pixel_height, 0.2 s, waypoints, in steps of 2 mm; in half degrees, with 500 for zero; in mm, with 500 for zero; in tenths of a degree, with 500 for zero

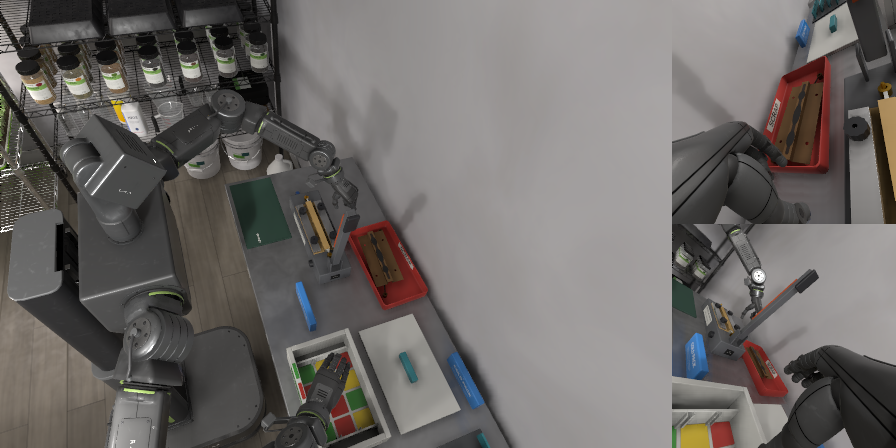R 41 936 267, 17 89 42, 34 -45 83, 81, tips 13 -11 103, 18 89 104, 3 89 105, -11 90 102, -24 88 86. L 95 1023 815, -1 100 -1, -87 -1 49, 26, tips 13 -13 105, 13 -68 105, 6 -36 62, -8 -34 55, -18 -33 50. Base. Camera 1978, 5 80 59, 100 -7 0

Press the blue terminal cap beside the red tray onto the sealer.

R325377521t500500500i500500500m500500500r500500500l500500500 L350208462501452499494t500498500i500508500m500500500r500500500l500500499
